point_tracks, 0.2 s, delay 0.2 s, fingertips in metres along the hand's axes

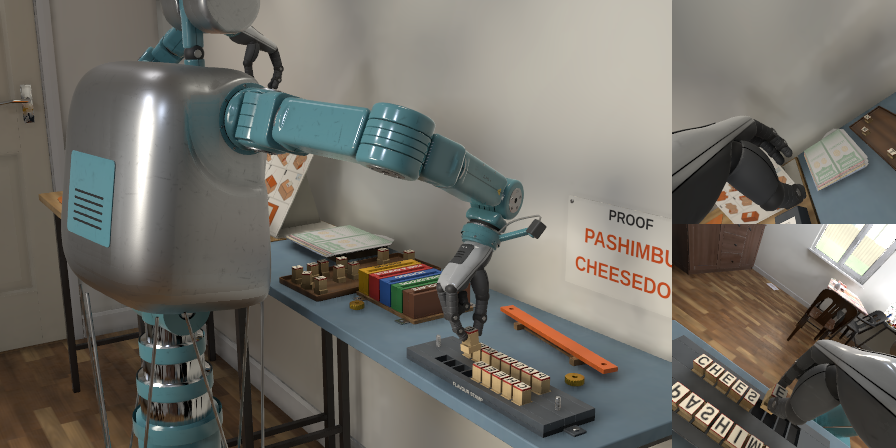R 211 168 1356, 17 98 13, -86 21 -46, 4, tips 15 34 124, 16 61 125, 6 45 63. L -168 -324 1982, 3 97 24, -77 17 -61, 39, tips 15 -19 124, 24 -74 125, 6 -74 125. Base. Camera 589, -3 -97 -24
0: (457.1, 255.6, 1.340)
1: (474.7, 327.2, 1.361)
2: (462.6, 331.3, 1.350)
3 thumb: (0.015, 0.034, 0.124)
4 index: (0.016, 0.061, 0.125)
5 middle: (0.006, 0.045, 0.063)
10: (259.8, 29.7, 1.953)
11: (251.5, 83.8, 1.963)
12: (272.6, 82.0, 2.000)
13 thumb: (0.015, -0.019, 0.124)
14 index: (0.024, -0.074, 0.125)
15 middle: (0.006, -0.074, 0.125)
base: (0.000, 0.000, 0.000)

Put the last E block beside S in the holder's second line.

0: (456.9, 262.6, 1.343)
1: (473.7, 334.4, 1.363)
2: (463.7, 337.8, 1.354)
3 thumb: (0.018, 0.051, 0.118)
4 index: (0.018, 0.044, 0.119)
5 middle: (0.006, 0.044, 0.064)
10: (259.8, 29.7, 1.953)
11: (251.5, 83.8, 1.963)
12: (272.7, 82.0, 2.000)
14 index: (0.024, -0.073, 0.126)
